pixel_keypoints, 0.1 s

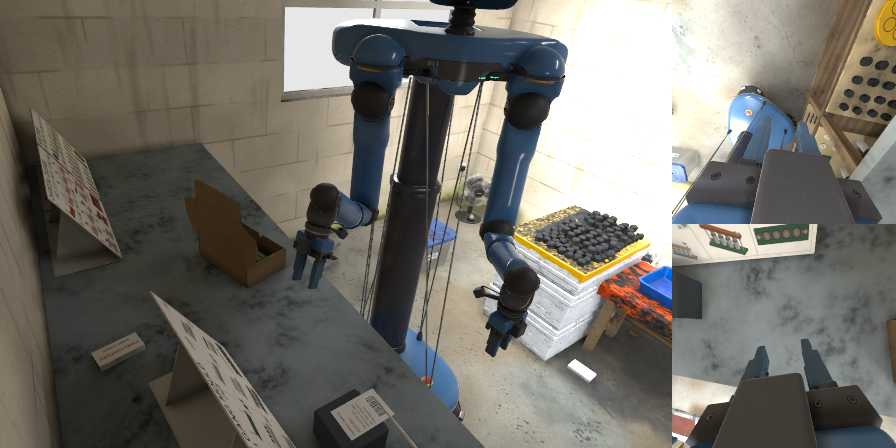R -80 145 1152, -24 95 20, -75 -31 58, 48. L 424 324 1163, -7 85 53, -82 25 -51, 36. Base. Camera 1739, 8 -85 -52

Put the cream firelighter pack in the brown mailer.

R479526509 L669640509 B500500500
